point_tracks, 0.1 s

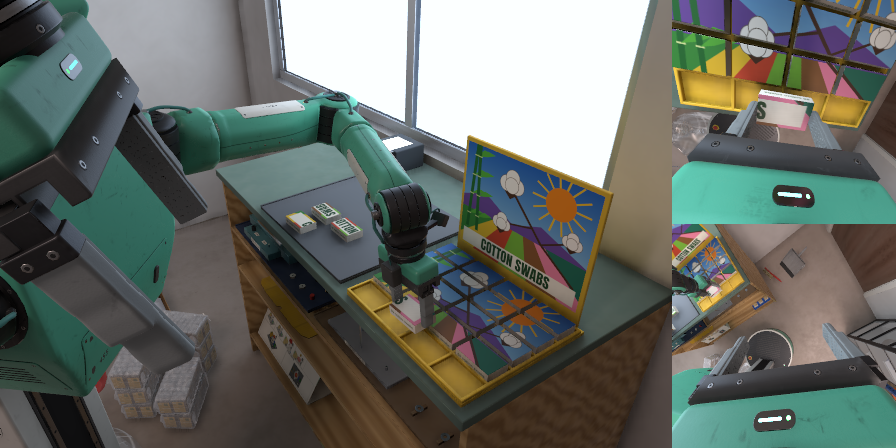R -88 20 273, 41 70 58, 16 57 -81, 110. L 137 151 907, 15 85 51, 51 38 -77, 74. Base. Camera 673, -5 -86 -51
0: (-3.2, 63.8, 0.204)
1: (183.7, 196.6, 0.326)
2: (158.5, 352.6, 0.221)
10: (405.5, 252.4, 0.846)
11: (427.7, 320.3, 0.871)
12: (394.8, 293.8, 0.944)
base: (0.000, 0.000, 0.000)

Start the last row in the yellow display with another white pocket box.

0: (-4.1, 64.3, 0.203)
1: (183.3, 196.8, 0.325)
2: (158.2, 353.3, 0.221)
10: (424.6, 268.6, 0.804)
11: (448.0, 338.8, 0.830)
12: (412.8, 310.7, 0.901)
